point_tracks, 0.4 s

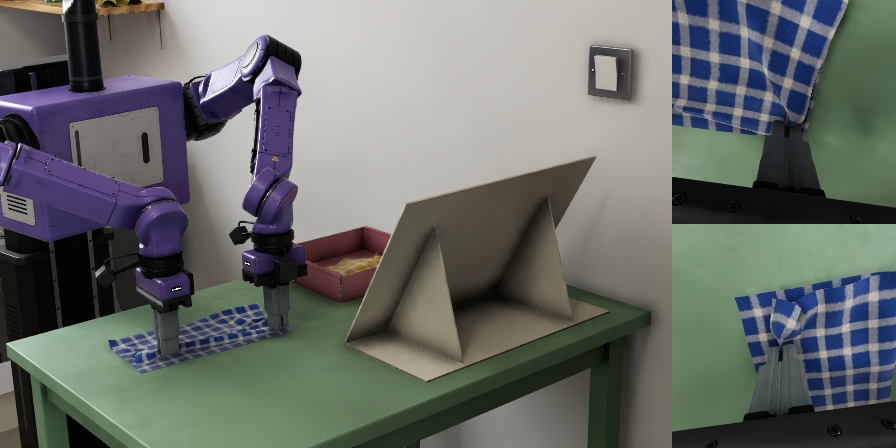R -263 191 1722, 4 96 28, -56 -21 80, 2. L -96 159 1807, 5 97 25, 84 -18 52, 3. Base. Camera 685, -3 -96 -28
0: (160.9, 272.1, 1.688)
1: (170.2, 346.7, 1.713)
2: (164.0, 342.4, 1.730)
10: (272.5, 249.3, 1.777)
11: (282.9, 317.8, 1.813)
12: (270.9, 320.9, 1.801)
base: (0.000, 0.000, 0.000)

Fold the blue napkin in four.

0: (161.2, 274.0, 1.687)
1: (170.1, 348.3, 1.713)
2: (164.5, 344.5, 1.729)
10: (273.7, 250.8, 1.777)
11: (285.1, 319.0, 1.814)
12: (271.6, 322.5, 1.801)
base: (0.000, 0.000, -0.001)
